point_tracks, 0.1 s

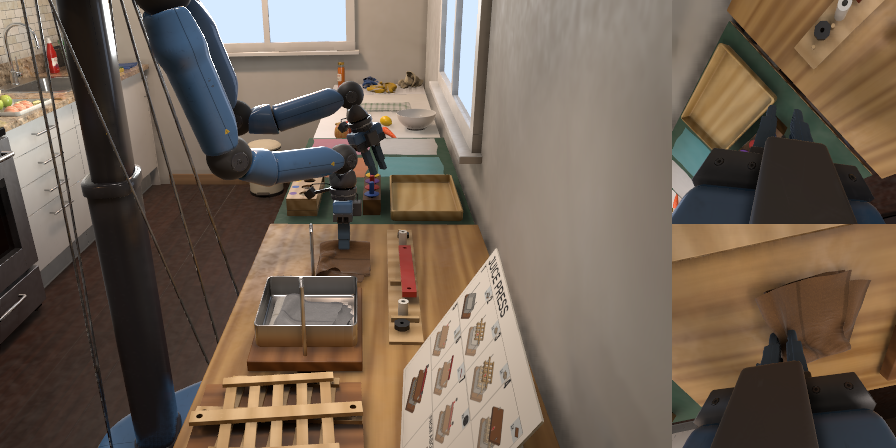R 22 50 1562, 2 95 31, -7 31 -95, 12. L 120 -162 1727, 36 86 36, -82 48 -31, 23. Base. Camera 709, -3 -92 -40
0: (342.4, 197.9, 1.525)
1: (343.6, 240.2, 1.577)
2: (343.0, 244.4, 1.546)
10: (362.1, 128.5, 1.684)
11: (370.5, 170.0, 1.720)
12: (382.4, 163.4, 1.734)
base: (0.000, 0.000, 0.000)

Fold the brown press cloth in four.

0: (342.3, 195.8, 1.520)
1: (343.4, 238.4, 1.571)
2: (342.8, 241.9, 1.546)
10: (362.1, 128.6, 1.684)
11: (370.5, 170.1, 1.720)
12: (382.4, 163.4, 1.734)
